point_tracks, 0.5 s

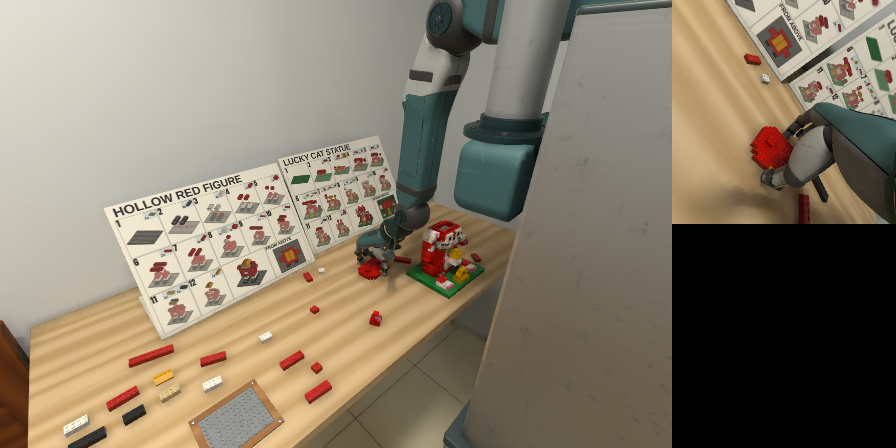R 100 116 877, 14 81 58, -74 -30 60, 37, tips 15 11 124, 15 82 125, 6 44 68. Base. Camera 533, -3 -88 -47
0: (368.3, 230.7, 0.808)
1: (380.3, 269.4, 0.860)
2: (363.4, 261.4, 0.894)
3: (0.015, 0.011, 0.124)
4: (0.015, 0.082, 0.125)
5: (0.006, 0.044, 0.068)
base: (0.000, 0.000, 0.000)

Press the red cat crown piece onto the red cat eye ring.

0: (366.2, 239.4, 0.787)
1: (378.7, 267.8, 0.867)
2: (364.2, 264.2, 0.884)
3: (0.015, 0.015, 0.124)
4: (0.015, 0.079, 0.125)
5: (0.006, 0.044, 0.069)
